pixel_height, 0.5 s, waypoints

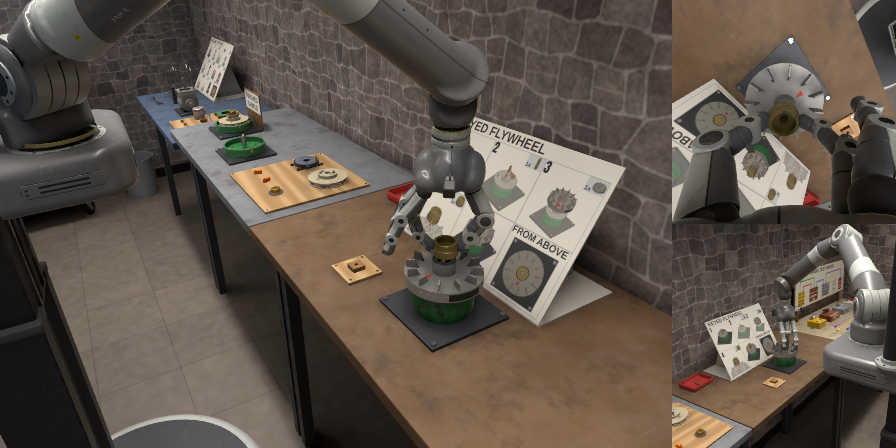R 163 456 778, 0 100 0, -97 0 24, 35, tips 0 -30 175, 30 95 176, 0 28 177, -30 95 176. Base. Camera 606, -3 47 88, 100 6 0

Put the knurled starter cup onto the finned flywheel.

R444241148500500500485t500527490i500500500m500460482r500500500 B500500500
